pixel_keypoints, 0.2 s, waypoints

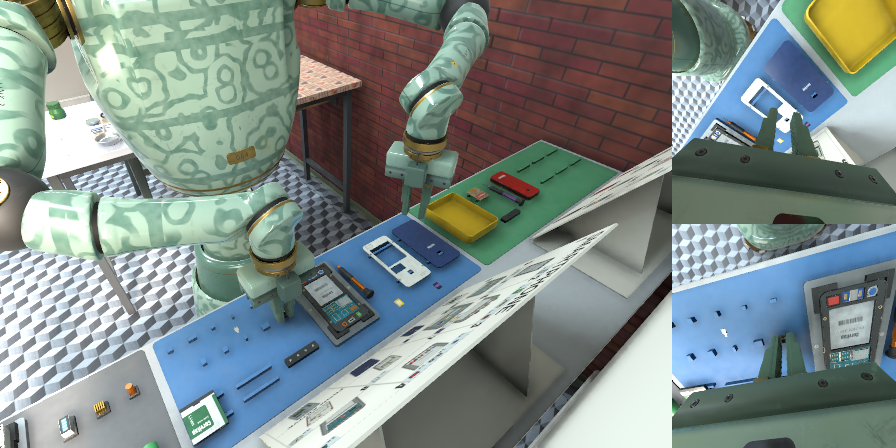R -89 149 638, 1 77 64, 80 -39 45, 8. L 146 -27 696, 2 77 64, 92 25 -32, 20. Base. Camera 542, -1 -76 -64

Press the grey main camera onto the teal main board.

R439554500441633502453623498 L585392498587480500566473500 B500500500
